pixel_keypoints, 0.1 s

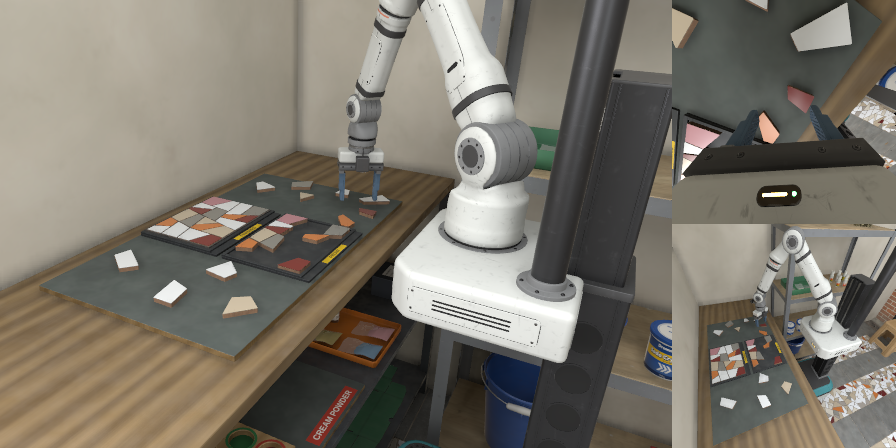R 57 -74 1422, -4 91 40, 100 0 10, 74. Base. Camera 573, 4 -91 -40

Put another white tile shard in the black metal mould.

R532383541511450532546446547 B500500500
